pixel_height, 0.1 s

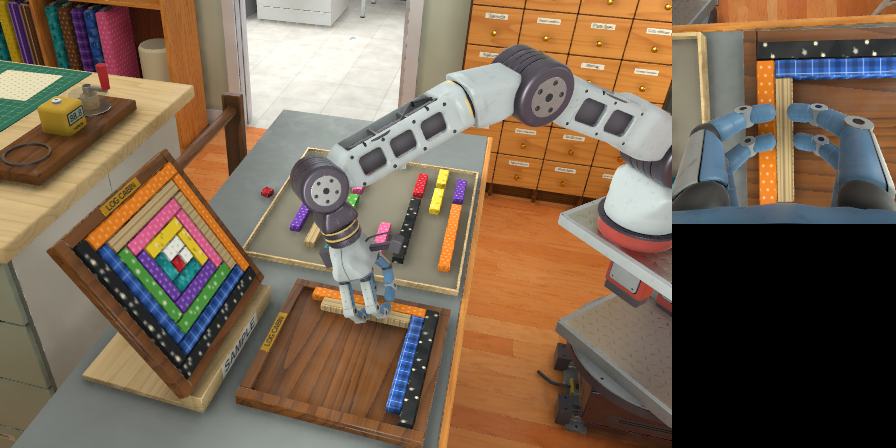R 85 724 781, 41 91 -11, -28 1 -96, 10, tips 18 -16 131, 18 11 131, -18 18 130, -18 -17 130. Base. Camera 758, 1 58 82, 100 -2 0

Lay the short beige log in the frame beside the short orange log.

R378303044500501500528t500489499i500517500m500508500r500492500 B500500500
